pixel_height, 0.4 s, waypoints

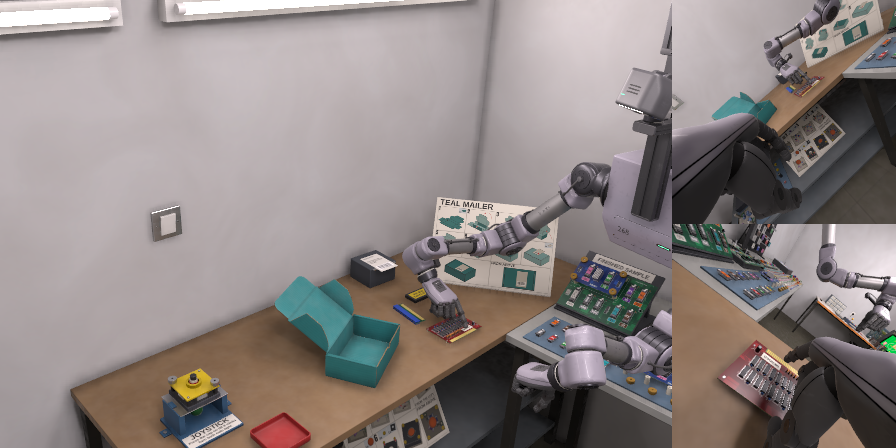R 368 1098 1762, 8 99 -9, 65 -12 -75, 50, tips 16 13 111, 27 113 121, 5 44 74, -11 40 66, -27 38 60. L 481 1003 1263, -9 99 14, 53 17 -83, 22, tips 15 -21 124, 23 -72 125, 5 -44 74, -11 -40 66, -27 -38 59. Base. Camera 1119, 1 40 92, 100 -2 0

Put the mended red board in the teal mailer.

R445324004500500500501t500501501i500500500m500500500r500500500l500500500 L528398117500500500499t500500499i500500500m500500500r500500500l500500500 B500500500
